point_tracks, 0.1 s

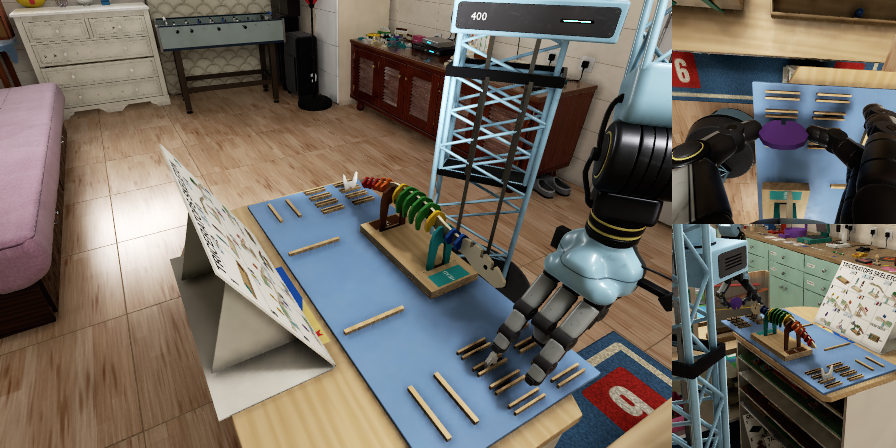R 346 160 606, 0 84 55, -88 26 -40, 53, tips 0 -40 166, 30 107 171, 0 37 164, -30 105 172. Base. Camera 1348, -1 -83 -56
0: (594.0, 268.1, 0.541)
1: (581.5, 321.5, 0.621)
2: (549.6, 339.4, 0.592)
3: (0.000, -0.040, 0.166)
4: (0.030, 0.107, 0.171)
5: (0.000, 0.037, 0.164)
6: (-0.030, 0.105, 0.172)
base: (0.000, 0.000, 0.000)

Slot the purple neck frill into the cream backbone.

0: (571.0, 233.7, 0.551)
1: (558.5, 291.6, 0.629)
2: (532.7, 304.6, 0.606)
3: (0.000, -0.034, 0.164)
4: (0.030, 0.100, 0.174)
5: (0.000, 0.028, 0.161)
6: (-0.030, 0.101, 0.174)
